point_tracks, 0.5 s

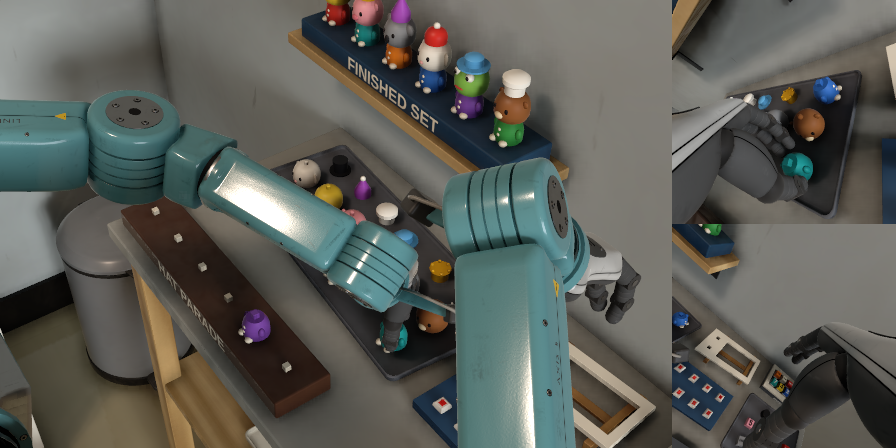R 189 92 773, 0 75 66, 82 -38 43, 96, tips 15 -12 123, 21 106 124, 4 106 125. L 69 119 1069, 0 75 66, -18 65 -74, 35, tips 15 -22 125, 24 -72 126, 6 -72 126. Base. Camera 832, 0 -75 -66
0: (581.4, 226.4, 0.694)
1: (506.2, 361.8, 0.748)
2: (603.5, 302.9, 0.798)
3: (0.015, -0.012, 0.123)
4: (0.021, 0.106, 0.124)
5: (0.004, 0.106, 0.125)
10: (397.8, 250.1, 0.990)
11: (390.3, 341.5, 1.049)
12: (396.3, 307.5, 1.089)
13: (0.015, -0.022, 0.125)
14: (0.024, -0.072, 0.126)
15: (0.006, -0.072, 0.126)
base: (0.000, 0.000, 0.000)

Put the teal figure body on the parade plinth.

0: (581.4, 226.0, 0.693)
1: (506.2, 361.4, 0.748)
2: (603.5, 302.5, 0.798)
10: (397.3, 256.1, 0.995)
11: (391.3, 339.6, 1.063)
12: (395.0, 318.9, 1.087)
13: (0.016, -0.032, 0.123)
14: (0.023, -0.065, 0.125)
15: (0.006, -0.064, 0.124)
